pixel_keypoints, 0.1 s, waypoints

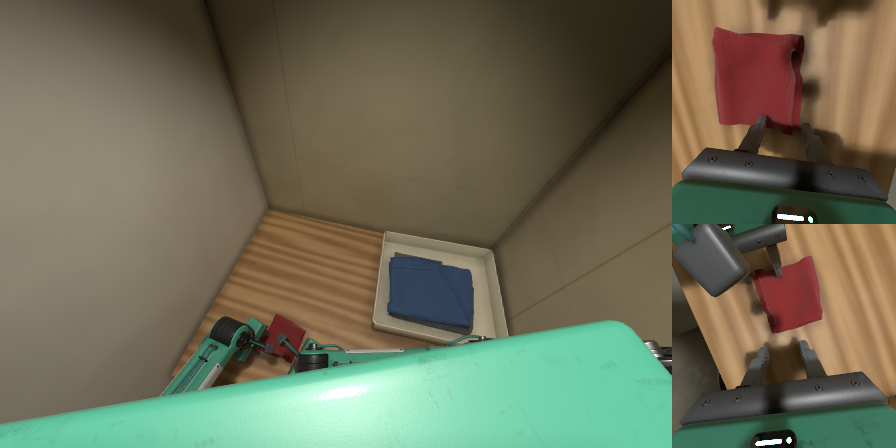R -106 396 742, -28 37 89, 49 -74 46, 45. L -242 387 823, 15 51 85, -48 79 -39, 52. Base. Head -9 52. Camera 906, 0 -62 -79

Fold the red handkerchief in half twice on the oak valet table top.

R469708498456719497470681501 L409666502421687505433655502 B500500500 E501501
